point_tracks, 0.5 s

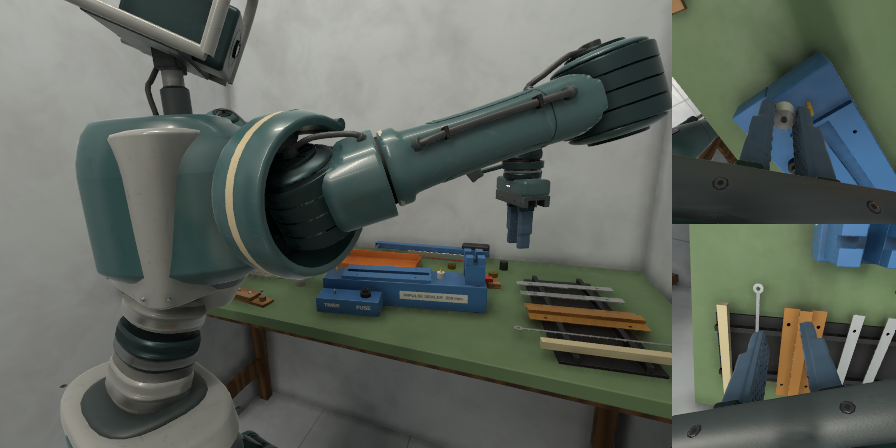R 356 30 672, 6 97 22, 2 -22 97, 28. L -30 67 867, 5 97 23, 90 -14 41, 17. Base. Camera 391, -6 -97 -23
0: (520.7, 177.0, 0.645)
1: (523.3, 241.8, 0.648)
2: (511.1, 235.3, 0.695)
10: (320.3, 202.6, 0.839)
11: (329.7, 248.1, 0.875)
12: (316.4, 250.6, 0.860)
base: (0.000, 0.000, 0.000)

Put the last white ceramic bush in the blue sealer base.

0: (520.8, 177.2, 0.645)
1: (523.4, 242.0, 0.648)
2: (511.1, 235.5, 0.695)
10: (332.8, 205.9, 0.846)
11: (337.2, 251.0, 0.882)
12: (333.2, 253.3, 0.866)
